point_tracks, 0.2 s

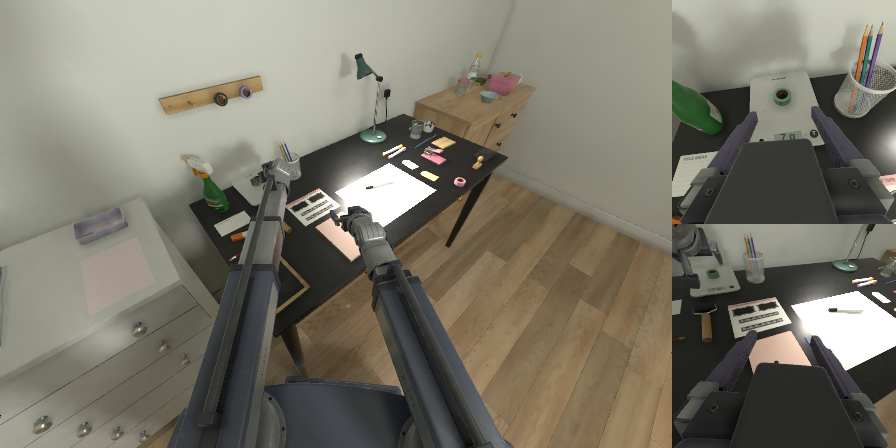R 32 -43 827, -21 -30 93, 97 -17 16, 80. L -291 -189 1001, -49 -7 87, 80 -44 41, 80. Camera 711, 0 -68 -73
0: (354.9, 220.6, 0.716)
1: (329.9, 212.4, 0.819)
2: (359.1, 207.4, 0.835)
10: (270.3, 172.8, 0.896)
11: (273.5, 171.4, 1.021)
12: (250.5, 180.4, 0.980)

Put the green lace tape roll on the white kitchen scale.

10: (274.5, 175.6, 0.868)
11: (276.7, 170.6, 0.989)
12: (252.9, 179.6, 0.949)
